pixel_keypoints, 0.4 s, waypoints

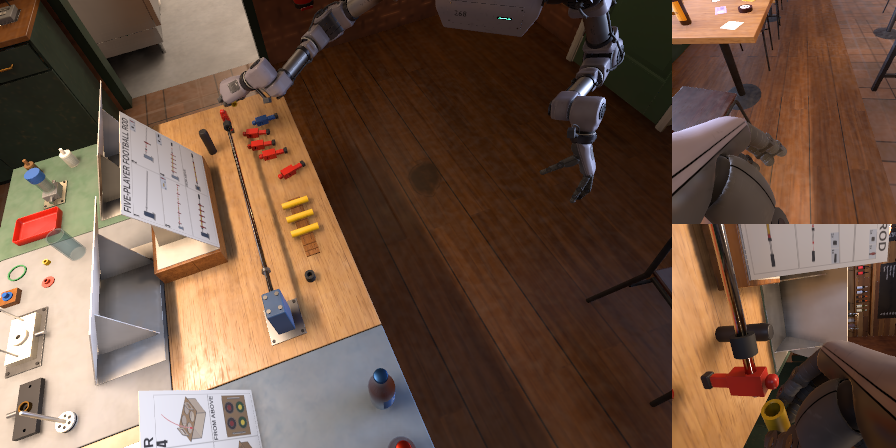R -382 -455 1413, -28 -9 96, -89 41 -22, 16, tips 15 31 124, 22 62 126, 5 61 125, -12 43 56, -28 40 51. L 675 -119 1156, -40 58 71, -68 -71 20, 96, tips 15 12 123, 26 -105 124, 5 -106 125, -16 -106 122, -40 -102 103. Base. Camera 1873, -11 -56 -82

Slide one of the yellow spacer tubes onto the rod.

R383307538388316535383318538t501512496i499493497m500495498r500500500l500500500 Lt500500500i500500500m500500500 B500500500
